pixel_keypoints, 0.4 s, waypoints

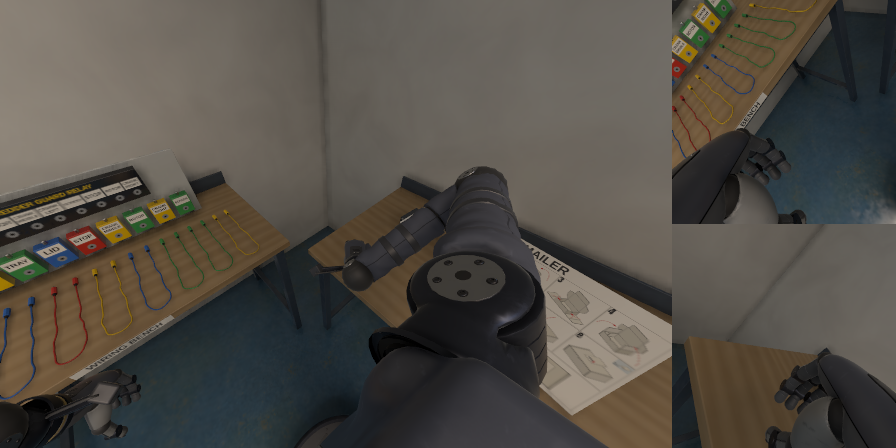R 52 121 733, 7 49 87, 3 -87 49, 26, tips 15 26 124, 21 67 125, 4 67 126, -13 67 121, -27 70 109. L -400 360 427, 11 87 49, 39 41 -82, 42, tips 15 -18 124, 21 -75 125, 4 -75 125, -13 -76 121, -28 -78 109. Base. Head -49 43. Camera 1532, 0 -73 -68

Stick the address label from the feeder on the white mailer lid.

R541502612541535600547515591t500499500m500500500 L250730500t500500500i500500500m500500500r500500500l500500500 B500500500
